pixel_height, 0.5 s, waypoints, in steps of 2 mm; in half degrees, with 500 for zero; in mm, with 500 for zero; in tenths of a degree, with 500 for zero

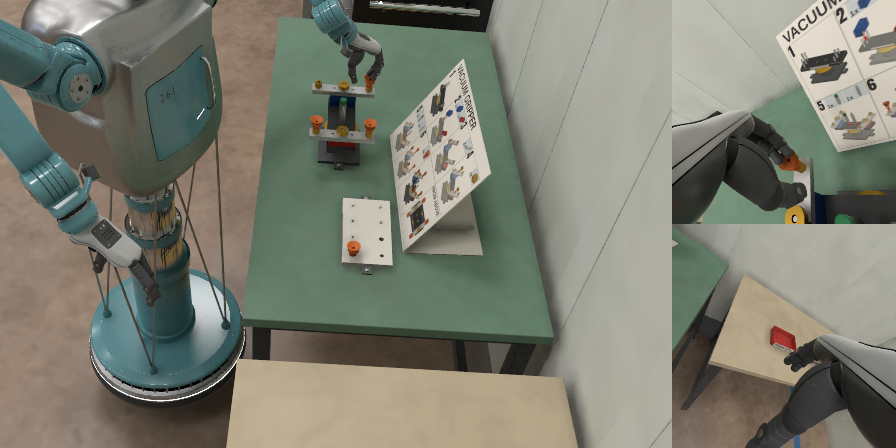R -275 1045 833, 0 100 0, 88 0 -47, 96, tips 15 -12 123, 21 106 124, 4 106 125. L 164 1160 1628, 1 100 0, -87 1 -50, 37, tips 15 -20 124, 21 -72 125, 4 -72 124. Base. Camera 2198, 6 72 69, 100 -8 0

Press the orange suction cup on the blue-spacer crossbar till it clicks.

R126280577500500500500 L362080511500500501503t500500500i500497502m501497503 B500500500
